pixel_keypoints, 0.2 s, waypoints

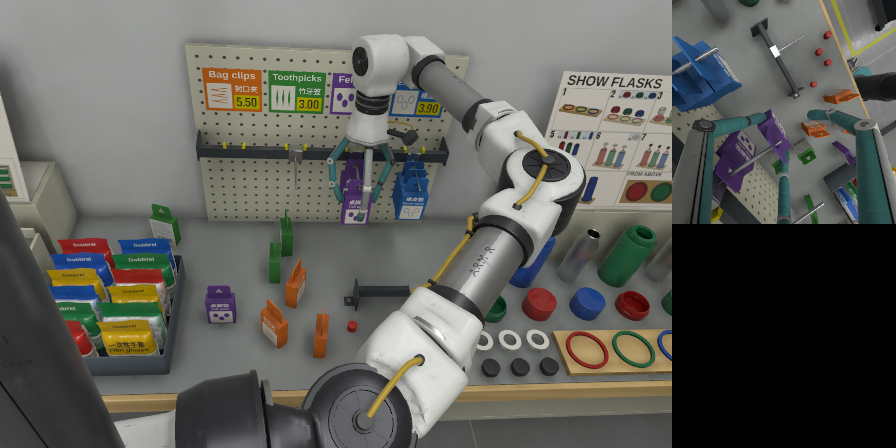R 44 -44 1028, -9 80 59, -83 27 -49, 68, tips 0 -38 200, 40 24 199, -31 18 200. Base. Camera 925, 9 -69 -72

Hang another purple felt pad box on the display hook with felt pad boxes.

R524373521532443518504457526t500507499i500499500m506492499 B500500500
